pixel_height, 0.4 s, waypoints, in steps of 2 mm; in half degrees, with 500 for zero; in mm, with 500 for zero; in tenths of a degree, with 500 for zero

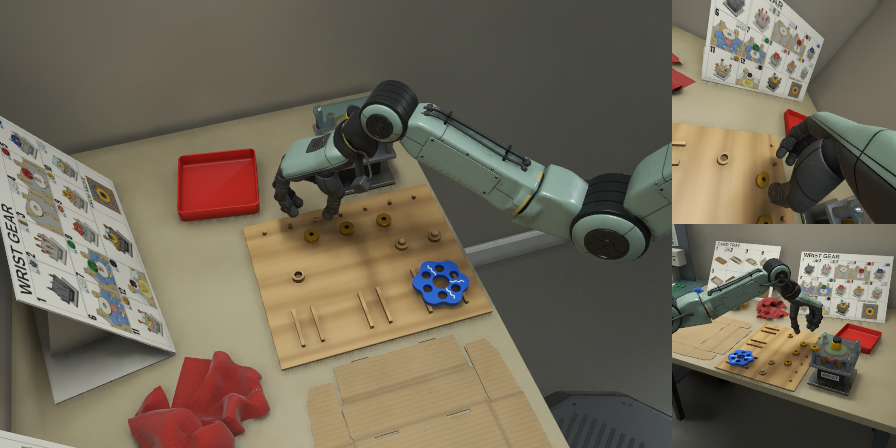R -59 875 754, 0 100 0, -95 0 31, 38, tips 19 27 148, 31 85 149, 8 84 150, -13 48 80. Base. Camera 1786, -1 77 63, 100 2 0

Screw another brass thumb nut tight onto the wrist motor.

R311232424500492500499t501499500r500500499 B500500500
